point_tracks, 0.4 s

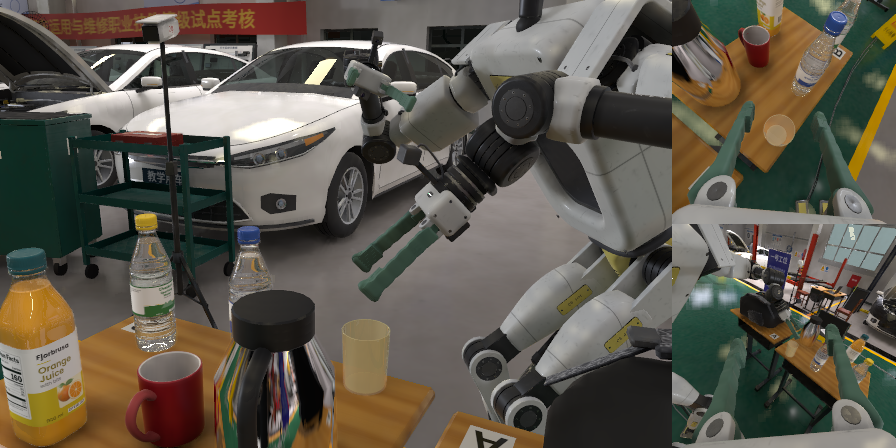R 96 -278 1175, 16 41 -90, -89 -32 -31, 124. L 47 70 806, -72 68 17, -5 -29 95, 90. Camera 1226, 1 -96 -27
0: (368.4, 79.1, 1.283)
1: (410.2, 103.2, 1.198)
2: (350.3, 75.8, 1.153)
10: (430.1, 215.0, 0.786)
11: (363.8, 258.3, 0.859)
12: (372.1, 287.5, 0.753)

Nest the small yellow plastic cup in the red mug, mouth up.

0: (368.5, 79.1, 1.283)
1: (410.4, 103.2, 1.198)
2: (350.5, 75.7, 1.153)
10: (426.5, 230.8, 0.797)
11: (361.4, 273.0, 0.869)
12: (368.5, 301.9, 0.763)
